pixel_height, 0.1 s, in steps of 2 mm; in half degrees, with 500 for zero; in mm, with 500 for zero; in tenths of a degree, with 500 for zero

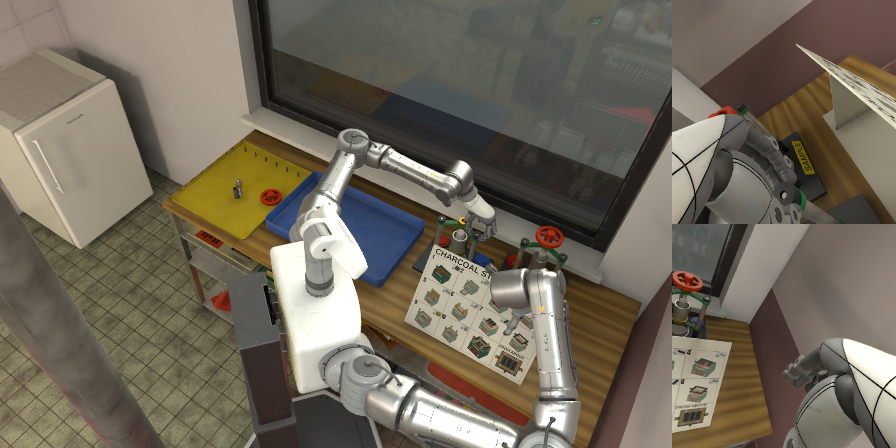R 462 1152 724, 0 100 0, 96 0 27, 104, tips 9 -10 133, 25 112 135, 6 113 135, -11 113 131. L 455 1371 1202, -1 100 0, -87 -1 49, 20, tips 16 -33 133, 25 -68 134, 6 -71 134, -10 -44 66. Base. Camera 2407, -1 74 67, 100 1 0

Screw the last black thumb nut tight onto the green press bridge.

R529322627500500500500t500500500m500500500r500500500 L476233519499551500485t500488497i500504499m500506498r500499497 B500500500
